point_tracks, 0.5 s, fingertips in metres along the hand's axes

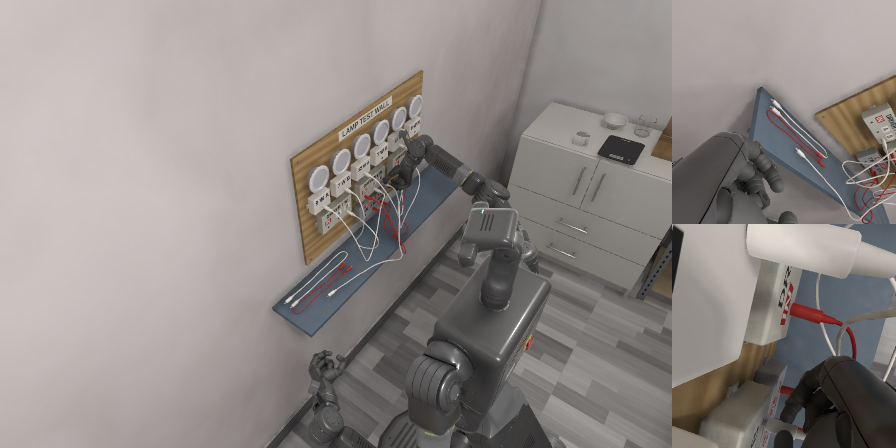R 184 -146 1738, -80 57 20, 43 30 85, 0, tips 16 35 106, 19 55 108, 6 45 63, -10 44 56, -22 42 51. L 3 367 1283, 58 -53 62, 77 10 -64, 9, tips 18 -30 106, 17 -65 108, 6 -43 74, -10 -40 66, -21 -39 60. Base. Camera 2149, -5 -73 -68
0: (409.0, 166.5, 1.714)
1: (382.1, 183.9, 1.730)
2: (383.9, 185.9, 1.747)
3 thumb: (0.016, 0.035, 0.106)
4 index: (0.019, 0.055, 0.108)
5 middle: (0.006, 0.045, 0.063)
6 ring: (-0.010, 0.044, 0.056)
7 little: (-0.022, 0.042, 0.051)
10: (309.9, 384.1, 1.209)
11: (339.9, 353.8, 1.274)
12: (332.0, 350.9, 1.293)
13 thumb: (0.018, -0.030, 0.106)
14 index: (0.017, -0.065, 0.108)
15 middle: (0.006, -0.043, 0.074)
16 ring: (-0.010, -0.040, 0.066)
17 little: (-0.021, -0.039, 0.060)
base: (0.000, 0.000, 0.000)

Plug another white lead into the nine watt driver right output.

0: (407.2, 165.7, 1.716)
1: (380.3, 183.0, 1.731)
2: (382.0, 185.0, 1.748)
3 thumb: (0.021, 0.052, 0.096)
4 index: (0.024, 0.036, 0.094)
6 ring: (-0.010, 0.044, 0.055)
10: (309.5, 383.9, 1.210)
11: (339.5, 353.7, 1.275)
12: (331.6, 350.8, 1.294)
13 thumb: (0.018, -0.029, 0.106)
14 index: (0.017, -0.065, 0.107)
base: (0.000, 0.000, 0.001)
